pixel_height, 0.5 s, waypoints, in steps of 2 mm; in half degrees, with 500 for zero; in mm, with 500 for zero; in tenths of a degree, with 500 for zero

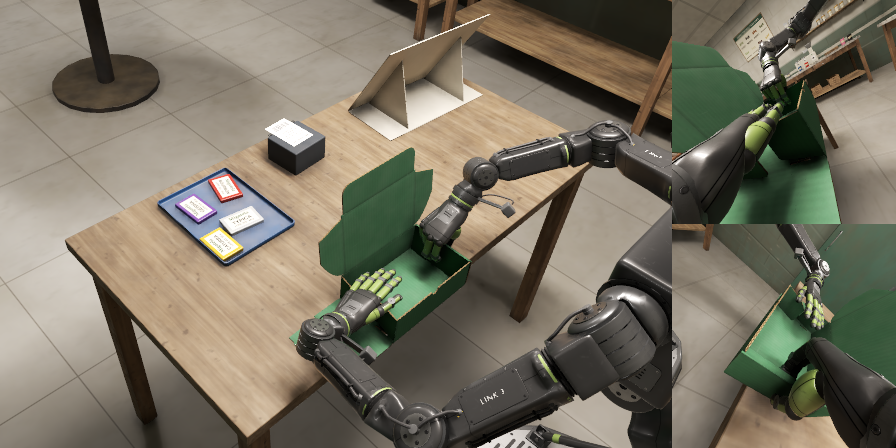R 287 1082 1037, -7 100 -1, -73 -6 -68, 11, tips 13 20 124, 20 46 118, 5 46 116, -9 43 52, -21 42 51. L 144 1112 873, 40 84 36, -44 52 -74, 30, tips 51 -104 77, 27 -143 97, 4 -153 102, -17 -145 97, -40 -123 85. Base. Camera 1921, 3 69 72, 100 -5 0

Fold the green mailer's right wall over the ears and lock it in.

R438254423501500497505t501499500i500503501m500503501r500500500l500500500 L378325397499501502499t499498498i501500500m500500500l500500500 B500500500
